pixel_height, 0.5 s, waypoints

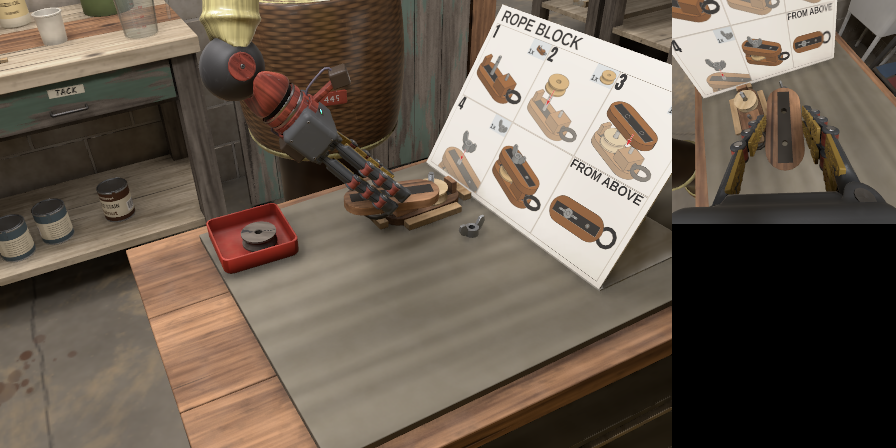R 40 498 807, 69 72 9, 14 -1 -99, 59. Camera 621, -4 57 82, 100 7 0

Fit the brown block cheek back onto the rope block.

R415149127500463501491
